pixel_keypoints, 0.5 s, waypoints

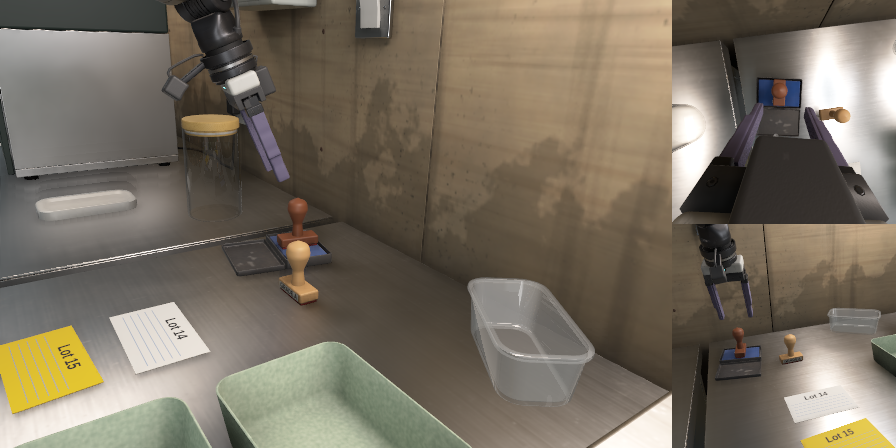R -88 -82 742, 33 84 43, 35 31 -88, 58. Camera 316, 3 -94 -34

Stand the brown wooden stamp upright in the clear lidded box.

R413331534443430532455450535
